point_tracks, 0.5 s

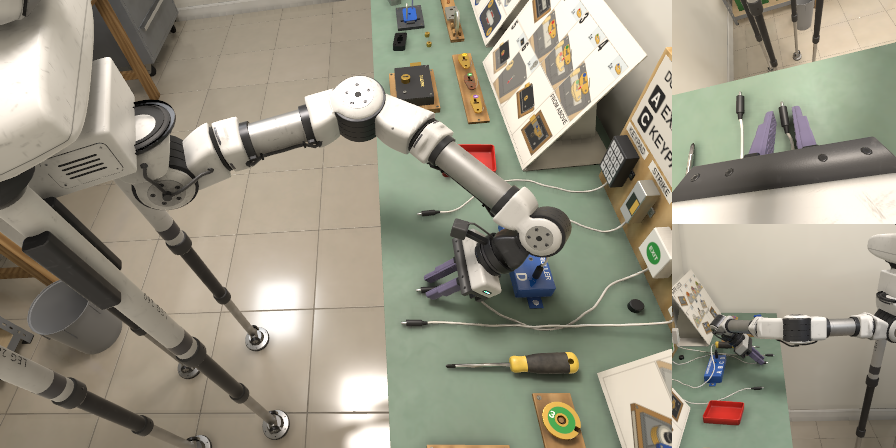R 181 114 786, -61 46 65, 2 -81 59, 24. Base. Camera 737, -14 -59 -79
0: (486.3, 258.2, 0.709)
1: (433.6, 295.3, 0.773)
2: (430.8, 274.2, 0.799)
base: (0.000, 0.000, 0.000)

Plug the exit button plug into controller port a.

0: (485.8, 260.0, 0.713)
1: (432.6, 290.9, 0.784)
2: (431.4, 281.3, 0.796)
